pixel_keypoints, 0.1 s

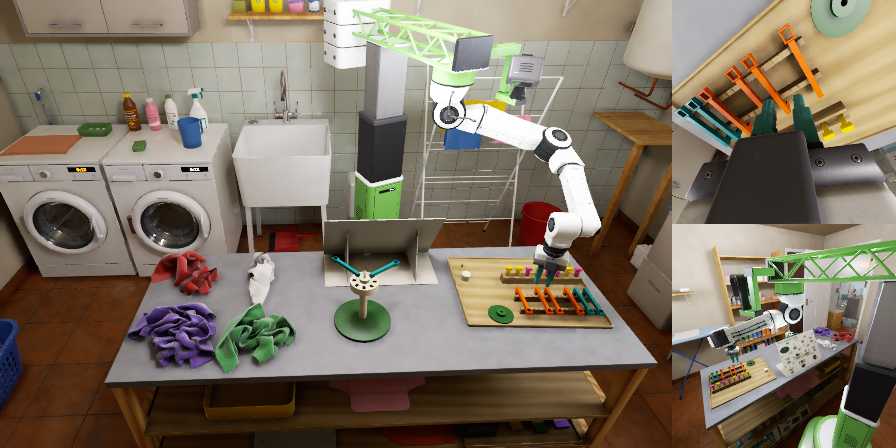R 686 188 1427, -1 83 56, -92 -23 32, 24. Base. Camera 1074, 0 -83 -56

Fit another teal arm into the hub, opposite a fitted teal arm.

R732545506728589508714586503
